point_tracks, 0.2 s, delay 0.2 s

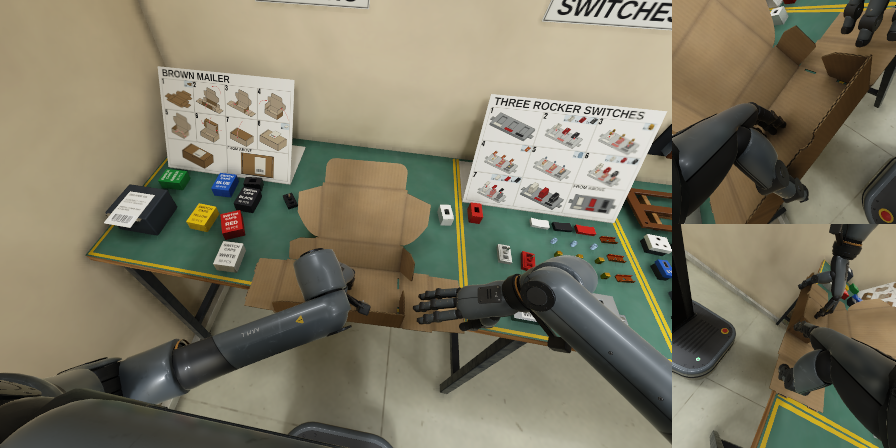R 276 214 644, 13 64 75, -96 -11 26, 74, tips 21 57 116, 33 142 97, 6 153 101, -22 144 97. L -1 174 705, -15 75 64, -40 55 -73, 93, tips 18 6 123, 29 -103 124, 6 -104 125, -18 -104 121. Base. Head 10 52. Camera 1514, 0 -62 -79
0: (480.1, 298.9, 0.554)
1: (491.7, 329.9, 0.632)
2: (443.3, 320.8, 0.656)
3: (0.021, 0.057, 0.116)
4: (0.033, 0.142, 0.097)
5: (0.006, 0.153, 0.101)
6: (-0.022, 0.144, 0.097)
10: (343.5, 264.4, 0.628)
11: (324.3, 318.5, 0.663)
12: (344.0, 282.1, 0.746)
13: (0.018, 0.006, 0.123)
14: (0.029, -0.103, 0.124)
15: (0.006, -0.104, 0.125)
16: (-0.018, -0.104, 0.121)
base: (0.000, 0.000, 0.000)
head: (0.175, 0.907)

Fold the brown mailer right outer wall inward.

0: (497.3, 319.1, 0.543)
1: (500.5, 347.8, 0.626)
2: (452.4, 335.9, 0.645)
4: (0.033, 0.143, 0.097)
6: (-0.022, 0.144, 0.096)
10: (343.3, 265.9, 0.631)
11: (323.6, 320.2, 0.663)
12: (342.9, 285.8, 0.747)
13: (0.017, 0.005, 0.123)
15: (0.006, -0.100, 0.126)
